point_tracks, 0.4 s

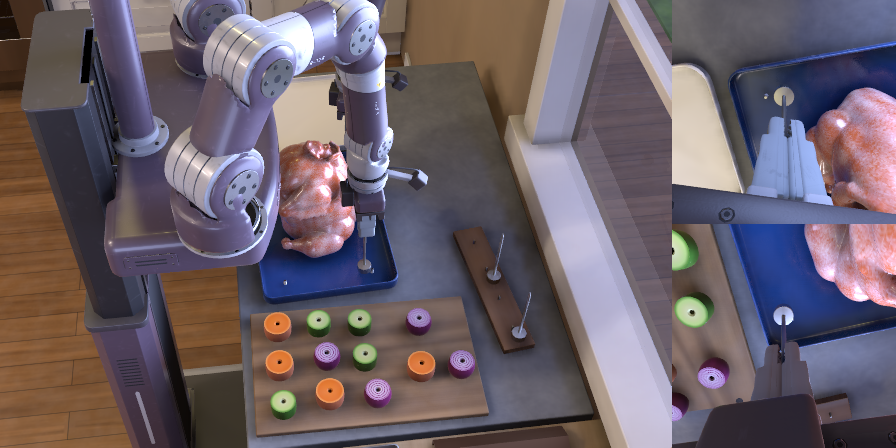R 54 7 1635, 1 65 76, -12 -75 65, 4. L 35 -182 1802, 1 66 75, -18 74 -65, 4. Base. Camera 2195, 0 -65 -76
0: (366.3, 181.1, 1.544)
1: (365.9, 231.7, 1.627)
2: (364.0, 221.8, 1.642)
10: (352.8, 85.4, 1.712)
11: (351.3, 135.9, 1.795)
12: (353.3, 127.9, 1.810)
base: (0.000, 0.000, 0.000)

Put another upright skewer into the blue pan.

0: (366.8, 181.8, 1.542)
1: (366.2, 231.6, 1.627)
2: (364.6, 223.1, 1.640)
10: (352.1, 85.8, 1.713)
11: (350.8, 135.5, 1.797)
12: (352.5, 128.7, 1.810)
